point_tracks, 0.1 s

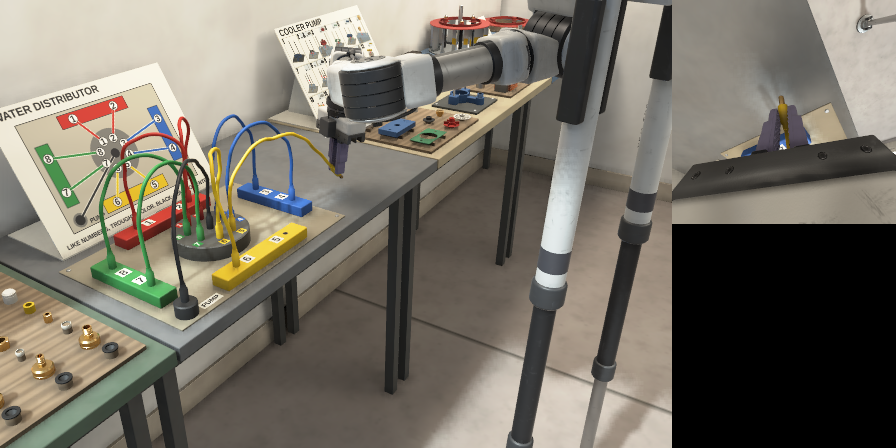R 2 -125 1426, -9 88 47, 60 42 -68, 12. Base. Camera 641, -2 -88 -47
0: (341.0, 112.3, 1.370)
1: (331.3, 162.7, 1.437)
2: (340.2, 168.1, 1.415)
base: (0.000, 0.000, 0.000)

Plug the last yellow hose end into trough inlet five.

0: (341.5, 118.0, 1.332)
1: (326.6, 170.2, 1.390)
2: (331.4, 174.2, 1.375)
